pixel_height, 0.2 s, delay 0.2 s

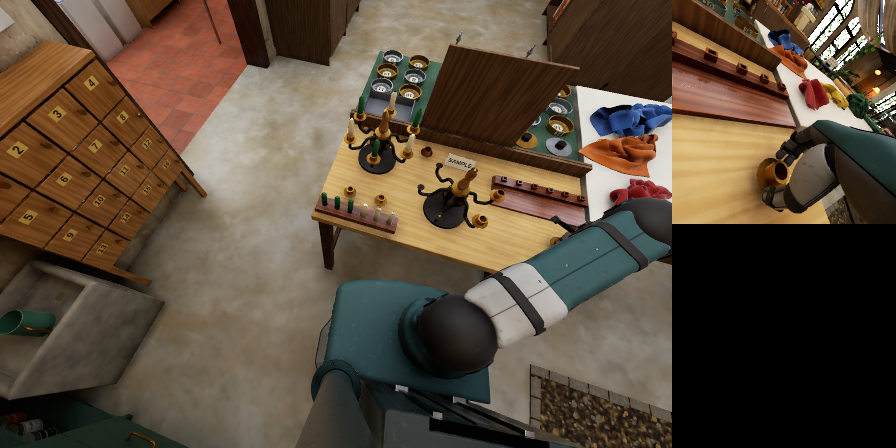R 795 856 342, 0 100 0, 90 0 44, 40, tips 15 19 124, 24 75 126, 7 75 125. Base. Camera 886, 0 90 43, 100 0 0

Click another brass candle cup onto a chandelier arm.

R561241030500500500485t500507500i500492499m500491500 B500500500
